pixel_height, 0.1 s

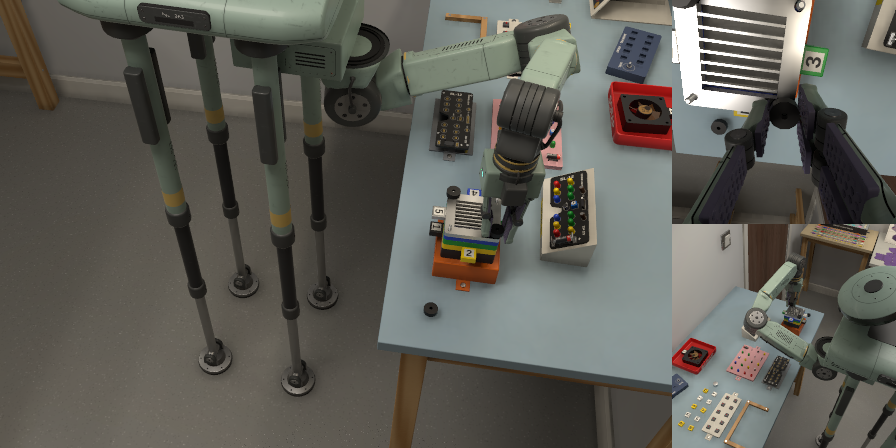R 255 891 741, 0 100 0, 100 0 -4, 22. Base. Camera 1025, 0 77 64, 100 0 0

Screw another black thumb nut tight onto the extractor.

R497225134501506500494 B500500500
